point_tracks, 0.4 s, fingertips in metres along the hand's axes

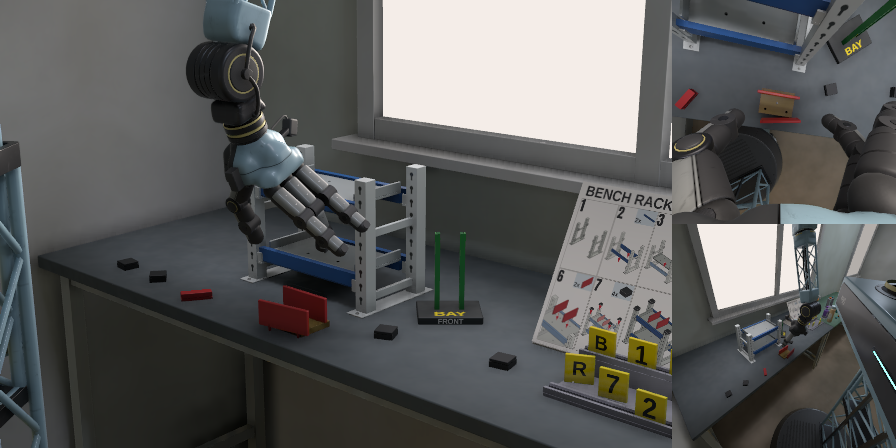R -74 17 1596, 29 82 49, 80 8 -60, 107, tips 0 -67 176, 30 123 158, 0 64 178, -30 124 158. Camera 604, -1 -96 -27
0: (260.4, 166.9, 1.537)
1: (254.5, 230.9, 1.634)
2: (318.9, 237.9, 1.558)
3 thumb: (0.000, -0.067, 0.176)
4 index: (0.030, 0.123, 0.158)
5 middle: (0.000, 0.064, 0.178)
6 ring: (-0.030, 0.124, 0.158)

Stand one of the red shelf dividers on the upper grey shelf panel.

0: (248.0, 219.9, 1.513)
1: (247.3, 267.8, 1.627)
2: (313.2, 281.1, 1.555)
4 index: (0.030, 0.125, 0.157)
6 ring: (-0.030, 0.126, 0.156)
